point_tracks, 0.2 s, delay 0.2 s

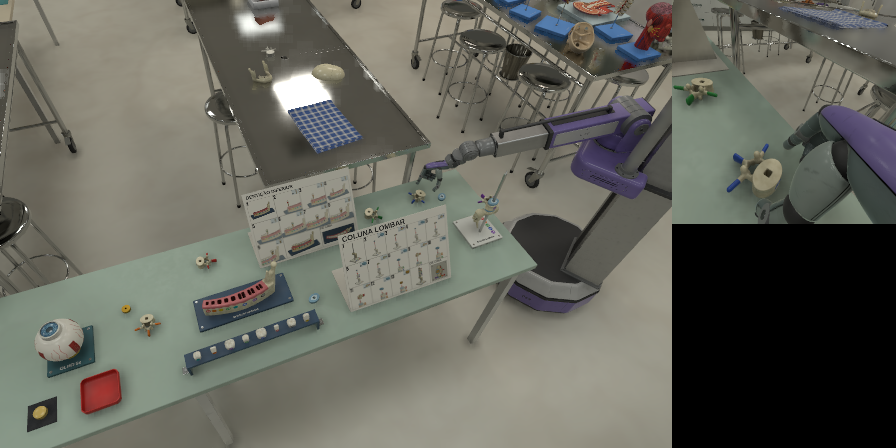R 396 -171 1892, -27 87 41, -86 -41 32, 38, tips 15 8 122, 15 87 123, 7 37 87, -9 31 78, -18 32 70. Base. Camera 1390, 3 -65 -76
0: (435.0, 158.6, 1.843)
1: (431.3, 186.7, 1.883)
2: (419.0, 181.6, 1.902)
3: (0.015, 0.008, 0.122)
4: (0.015, 0.087, 0.123)
5: (0.007, 0.037, 0.087)
6: (-0.009, 0.031, 0.078)
7: (-0.018, 0.032, 0.070)
base: (0.000, 0.000, 0.000)

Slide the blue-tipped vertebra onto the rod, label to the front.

0: (428.8, 166.7, 1.871)
1: (425.5, 194.1, 1.911)
2: (413.4, 189.2, 1.929)
